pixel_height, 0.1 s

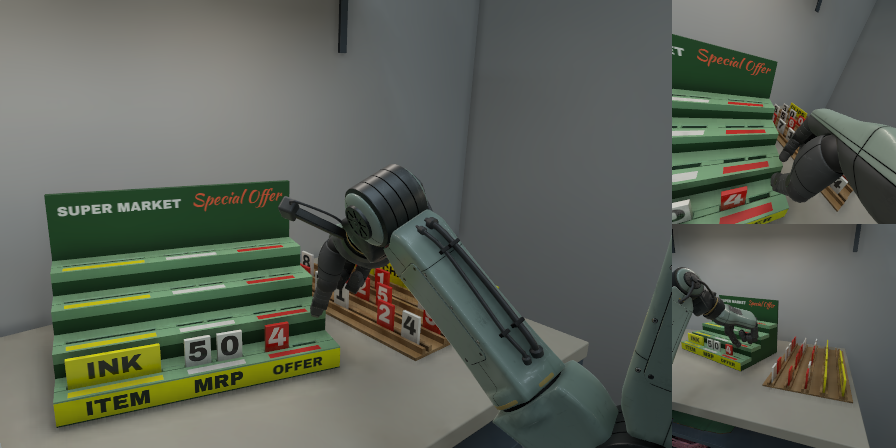R -13 315 731, -33 92 23, 20 -17 97, 10, tips 19 35 148, 21 77 150, 8 52 89, -13 48 79. Base. Camera 416, 1 27 96, 100 -3 0

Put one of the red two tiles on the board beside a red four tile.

R335294098498518501499t500500500i500500500m500500500r500500500 B500500500
